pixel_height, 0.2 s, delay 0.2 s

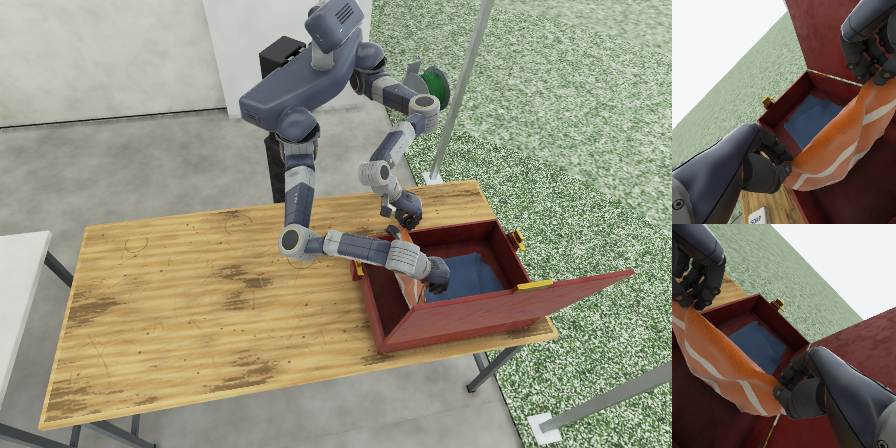R 274 977 545, 0 100 0, 94 0 35, 0, tips 21 45 121, 20 61 126, 4 56 125, -12 50 122, -28 53 109. L 238 977 740, 0 100 0, -100 0 0, 0, tips 16 -48 121, 22 -61 126, 4 -57 124, -12 -53 122, -28 -55 109. Base. Camera 1262, 2 80 60, 100 -3 0

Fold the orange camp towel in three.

R424281285500500500501t501532480i500472487m501489494r500500500l500500500 L404224285t505468479i498526488m501509496r500500500l500500500 B500500500
